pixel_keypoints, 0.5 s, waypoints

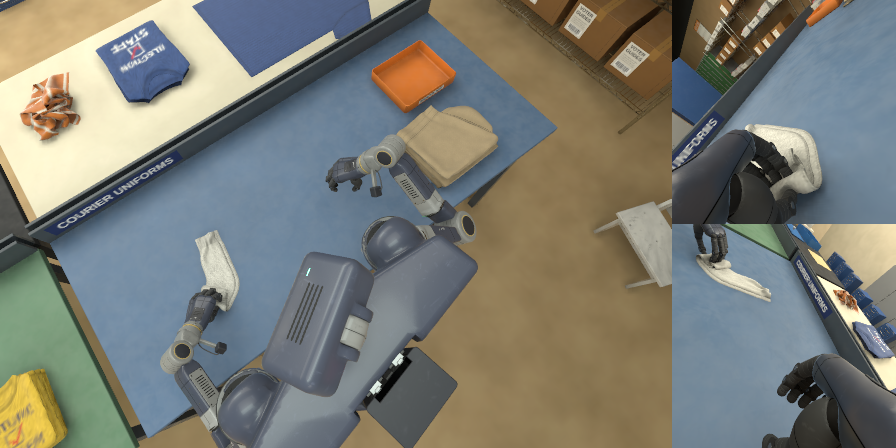R 28 -113 1146, 1 34 94, -100 -7 4, 44, tips 15 17 124, 21 76 125, 4 76 125, -13 77 122, -28 79 109. L -385 262 1183, 3 10 99, -13 99 -9, 13, tips 16 -38 120, 21 -65 124, 4 -67 124, -13 -67 122, -28 -69 109. Base. Camera 2016, -1 -33 -94

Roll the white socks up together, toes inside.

R508418500519446500496444500t500500500i500500500m500500500r500500500l500500500 L367630501381622503382613501t501491498i500508499m500507499r500506500l500506500 B500500500
